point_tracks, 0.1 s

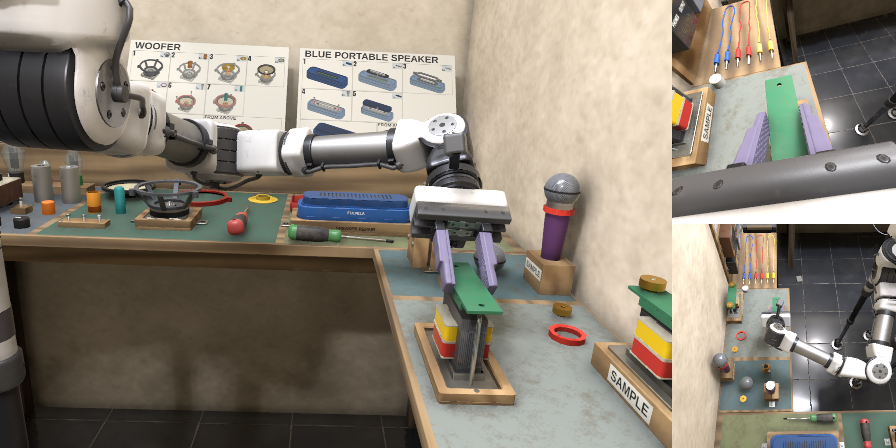R 147 63 595, -2 78 -63, -100 -6 -4, 36. Base. Camera 329, 5 -96 -29
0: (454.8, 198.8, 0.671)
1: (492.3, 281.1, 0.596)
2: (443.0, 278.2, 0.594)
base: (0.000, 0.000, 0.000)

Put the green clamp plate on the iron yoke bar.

0: (454.3, 202.7, 0.672)
1: (476.1, 284.3, 0.597)
2: (458.2, 283.3, 0.596)
